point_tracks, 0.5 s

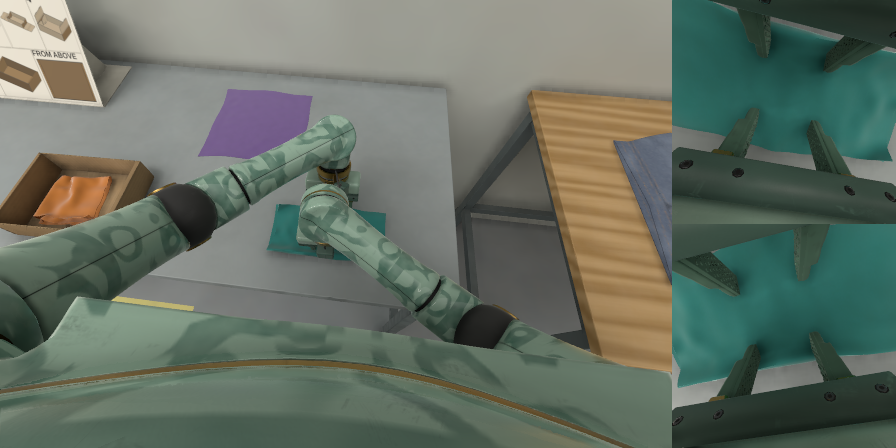R -15 50 650, 1 32 95, 100 8 -4, 60. L -8 -21 685, -3 66 75, -99 -10 5, 59. Base. Head 7 63. Camera 1400, 0 -45 -89
0: (326.0, 229.3, 0.536)
1: (310.6, 243.5, 0.652)
2: (346.0, 246.6, 0.648)
10: (332.5, 174.5, 0.595)
11: (315.1, 212.8, 0.687)
12: (348.0, 216.0, 0.683)
base: (0.000, 0.000, 0.000)
head: (0.120, 1.099)

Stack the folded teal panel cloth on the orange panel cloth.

0: (326.0, 229.9, 0.540)
1: (310.7, 243.9, 0.656)
2: (345.9, 247.0, 0.652)
10: (332.4, 176.6, 0.600)
11: (315.1, 214.3, 0.692)
12: (347.9, 217.5, 0.687)
